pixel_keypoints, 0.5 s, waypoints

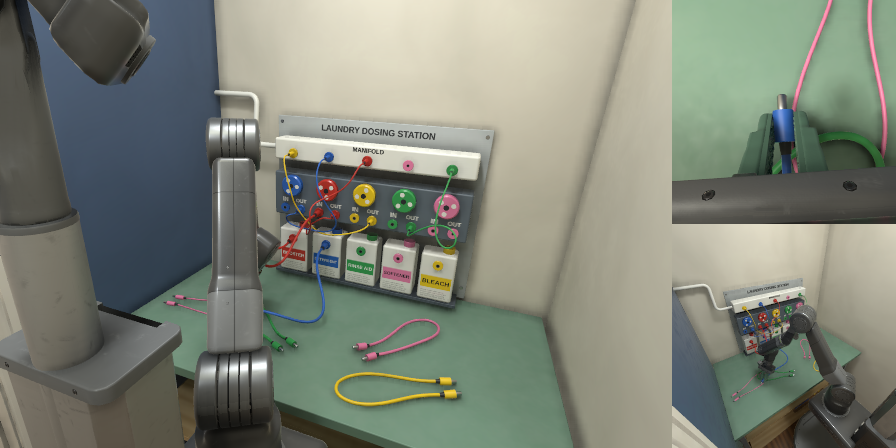R -321 236 1096, -55 79 27, -6 -36 93, 16. Base. Camera 663, 4 -94 -35

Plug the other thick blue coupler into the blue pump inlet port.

R396548432379595466385589452 B500500500
